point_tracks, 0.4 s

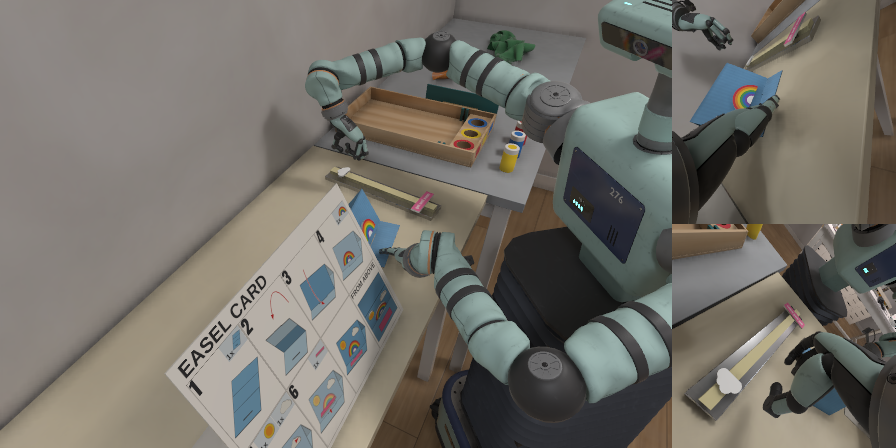R 30 -172 1179, -16 71 69, 84 46 -28, 19, tips 14 17 90, 14 60 91, 5 37 61. L 149 125 1001, 0 76 65, 41 59 -69, 25, tips 46 -87 62, 22 -121 82, 3 -129 85. Base. Camera 737, 0 -76 -65
0: (355.6, 114.9, 1.096)
1: (340.2, 152.5, 1.184)
2: (353.1, 159.0, 1.174)
3: (0.014, 0.017, 0.090)
4: (0.014, 0.060, 0.091)
5: (0.005, 0.037, 0.061)
10: (409.7, 239.6, 0.924)
11: (409.1, 287.7, 0.986)
12: (398.4, 273.6, 1.017)
13: (0.046, -0.087, 0.062)
14: (0.022, -0.121, 0.082)
15: (0.003, -0.129, 0.085)
base: (0.000, 0.000, 0.000)

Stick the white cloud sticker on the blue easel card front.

0: (342.3, 121.7, 1.162)
1: (335.1, 159.5, 1.249)
2: (348.3, 164.4, 1.231)
3: (0.013, 0.015, 0.091)
4: (0.014, 0.064, 0.091)
5: (0.005, 0.037, 0.063)
10: (407.6, 241.2, 0.931)
11: (407.0, 287.8, 0.994)
12: (399.9, 278.9, 1.016)
15: (0.004, -0.112, 0.100)
